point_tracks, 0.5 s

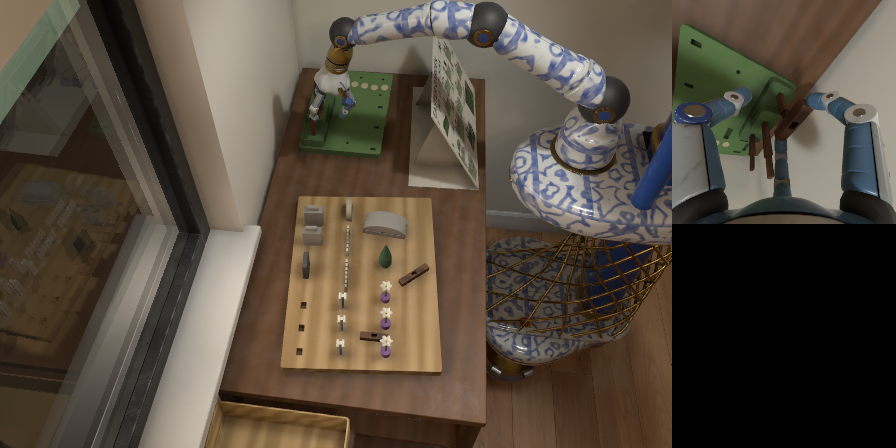R -30 -307 1641, -20 57 80, -97 -21 -10, 73, tips 0 -49 147, 32 19 146, -43 19 147. Base. Camera 1299, -4 -61 -79
0: (332.7, 74.9, 1.546)
1: (340.6, 112.8, 1.646)
2: (306.9, 104.8, 1.637)
3: (0.000, -0.049, 0.147)
4: (0.032, 0.019, 0.146)
5: (-0.043, 0.019, 0.147)
base: (0.000, 0.000, 0.000)

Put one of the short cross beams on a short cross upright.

0: (324.9, 66.2, 1.577)
1: (329.9, 103.3, 1.677)
2: (302.4, 95.6, 1.671)
4: (0.019, 0.017, 0.143)
5: (-0.031, 0.018, 0.147)
